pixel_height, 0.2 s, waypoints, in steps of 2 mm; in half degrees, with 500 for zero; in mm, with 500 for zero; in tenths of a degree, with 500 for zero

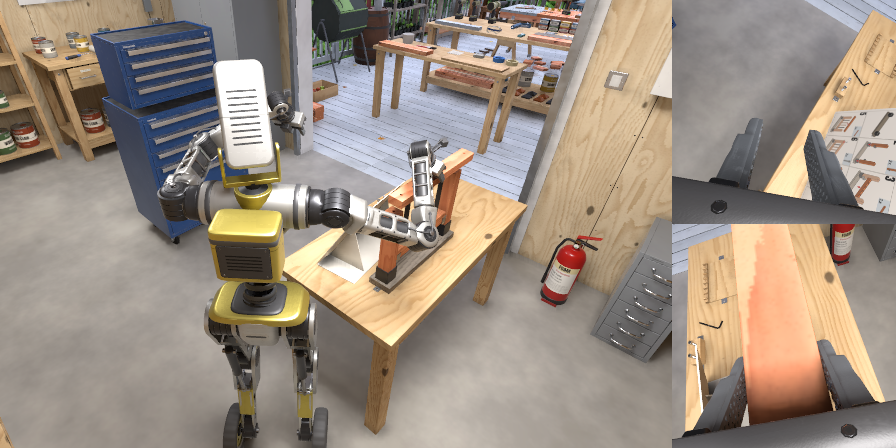R 378 745 1321, 44 73 52, 73 6 -68, 56. L -135 640 1456, 23 74 63, 94 0 -35, 38. Base. Camera 1860, 1 59 80, 100 -2 0

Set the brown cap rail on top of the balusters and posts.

R428174555496498497490 L296130610
